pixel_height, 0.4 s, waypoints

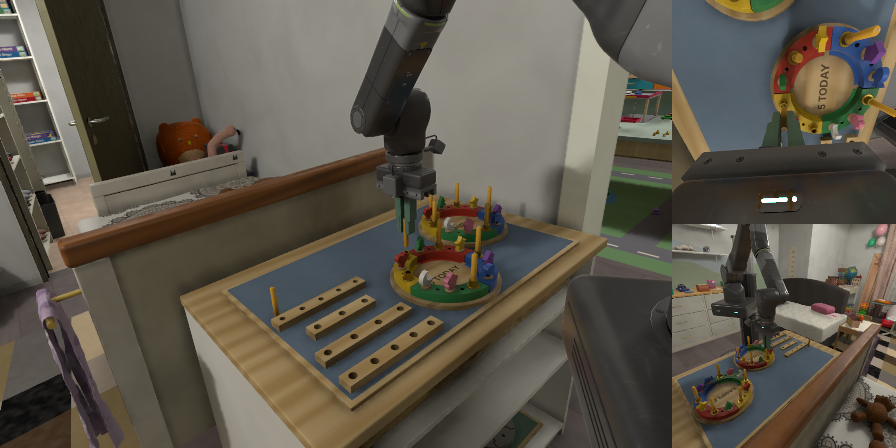R 111 333 746, 0 100 0, 65 0 -76, 8. Base. Camera 439, -3 39 92, 100 9 0

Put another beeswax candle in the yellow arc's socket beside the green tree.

R405227103500500500492 B500500500
